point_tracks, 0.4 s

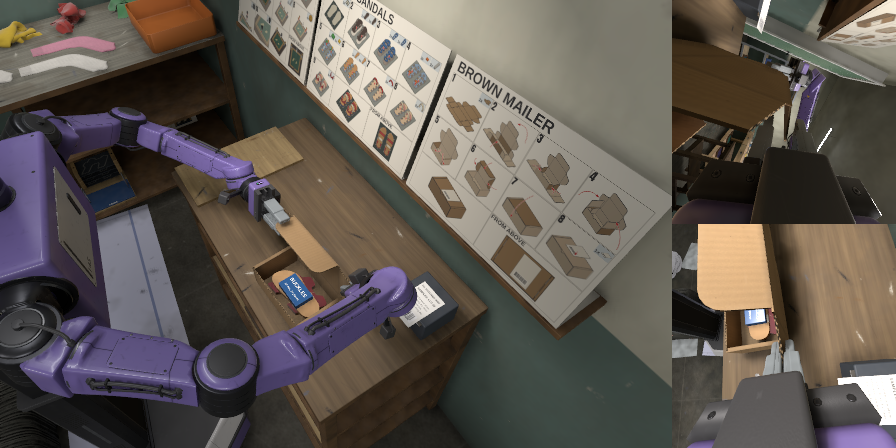R 30 151 1046, -37 11 92, 80 -47 37, 6. L -130 0 1099, 60 62 -51, 14 -70 -70, 30. Base. Camera 1884, -1 -62 -78
0: (371.0, 289.8, 0.935)
1: (343.6, 291.7, 1.041)
2: (352.6, 285.7, 1.051)
10: (255.9, 193.8, 1.160)
11: (281.6, 215.8, 1.081)
12: (280.5, 230.2, 1.116)
base: (0.000, 0.000, 0.000)

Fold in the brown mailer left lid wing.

0: (370.8, 289.7, 0.935)
1: (344.5, 291.0, 1.042)
2: (351.5, 286.5, 1.050)
10: (249.6, 185.4, 1.177)
11: (274.0, 206.9, 1.099)
12: (273.5, 221.1, 1.134)
